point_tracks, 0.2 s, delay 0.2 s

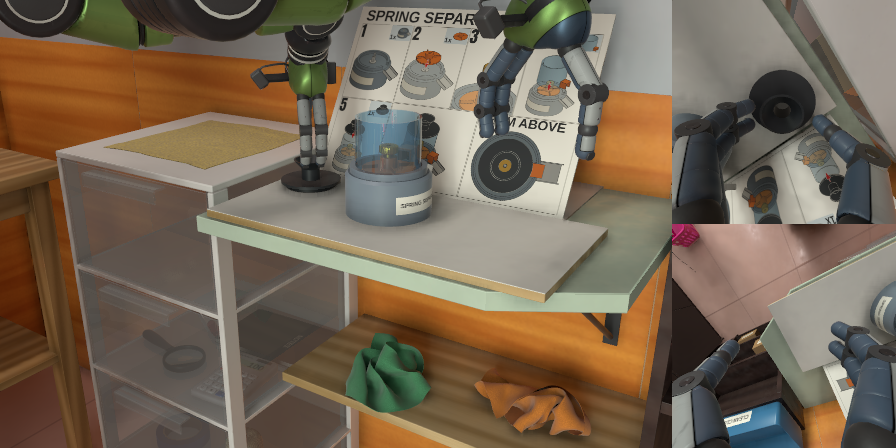R 206 -94 737, 1 94 35, -56 -28 77, 101, tips 0 -59 145, 12 59 146, -12 58 147. L -40 -115 1112, 1 94 35, -15 -35 93, 64, tips 0 41 145, 12 -39 147, -12 -40 146. Camera 354, -2 -93 -35
0: (546.5, 9.9, 0.695)
1: (585.0, 143.3, 0.690)
2: (492.7, 121.4, 0.784)
3: (0.000, -0.059, 0.145)
4: (0.012, 0.059, 0.146)
5: (-0.012, 0.058, 0.147)
10: (306.7, 70.5, 1.070)
11: (305.9, 142.3, 1.151)
12: (312.2, 156.0, 1.074)
13: (0.000, 0.041, 0.145)
14: (0.012, -0.039, 0.147)
15: (-0.012, -0.040, 0.146)

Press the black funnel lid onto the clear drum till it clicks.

0: (546.5, 10.0, 0.695)
1: (585.4, 143.5, 0.690)
2: (492.3, 121.4, 0.784)
3: (0.000, -0.060, 0.145)
10: (307.8, 89.4, 1.079)
11: (307.0, 159.2, 1.161)
12: (313.3, 174.1, 1.083)
14: (0.012, -0.040, 0.147)
